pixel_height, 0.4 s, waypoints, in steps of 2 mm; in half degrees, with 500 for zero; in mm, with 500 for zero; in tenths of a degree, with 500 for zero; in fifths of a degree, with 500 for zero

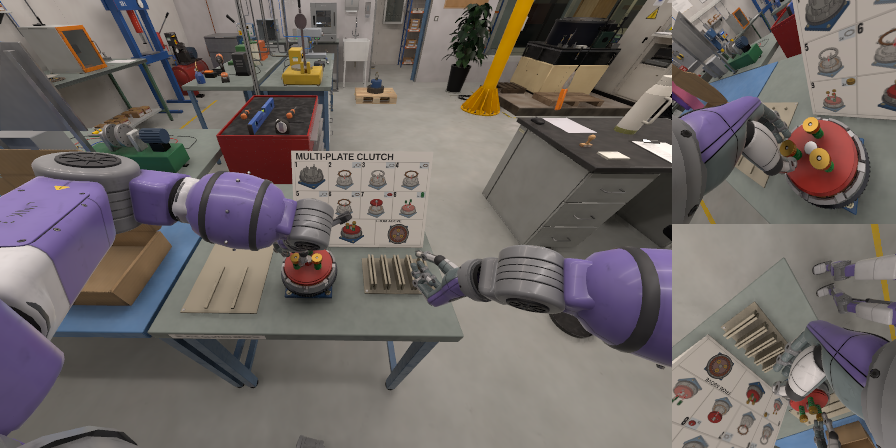R 186 417 292, -38 33 87, -3 93 -36, 14, tips 14 23 124, 24 50 125, 7 52 125, -10 43 56. L -102 452 343, 0 100 0, 69 0 -72, 32, tips 15 -23 124, 24 -70 126, 6 -70 125, -10 -40 66. Base. Head 14 45. Camera 1437, 0 70 71, 100 0 0

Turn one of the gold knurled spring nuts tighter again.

R418264510500500500501t500500500i500500501m500500500r500500500 L295256491500499500497t500497500i500504500m500502500r500500500
